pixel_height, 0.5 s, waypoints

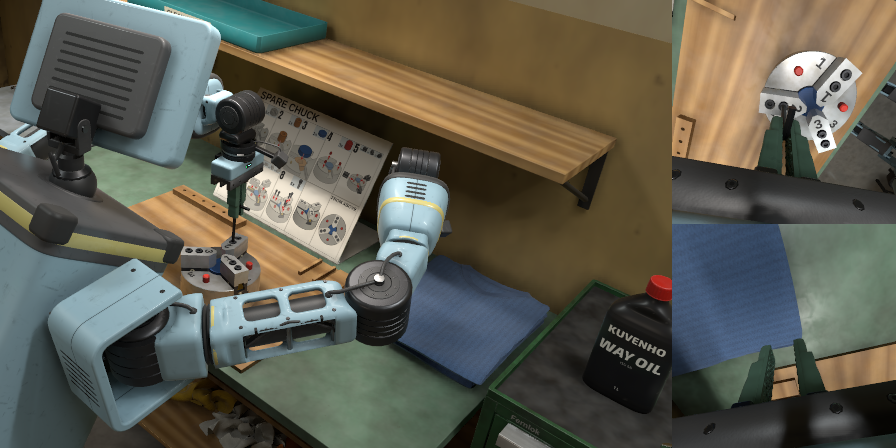R 203 732 1118, 0 100 -1, -65 0 -76, 22. L -121 708 1237, 0 100 0, -48 0 -88, 6. Base. Camera 893, 6 50 86, 99 -11 0

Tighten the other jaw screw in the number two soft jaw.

R398267162 L233210184500633500494 B500500500
